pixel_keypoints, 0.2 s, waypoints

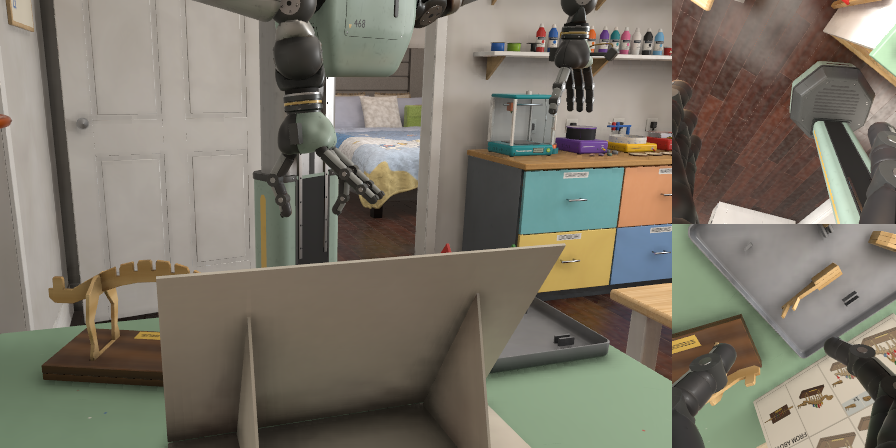R -36 -29 948, 9 98 16, 96 -4 -28, 67, tips 0 -47 145, 23 102 130, 0 38 146, -23 102 130. L 536 -273 1381, -1 97 25, -69 17 -70, 126, tips 0 76 145, 23 -74 147, 0 -74 147, -23 -74 147. Base. Camera 439, 1 -97 -25

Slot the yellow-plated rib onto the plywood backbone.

R498355519478470508529463533t500504500i500500500m500499500r500500500 L734243500715325500741322500 B500500500
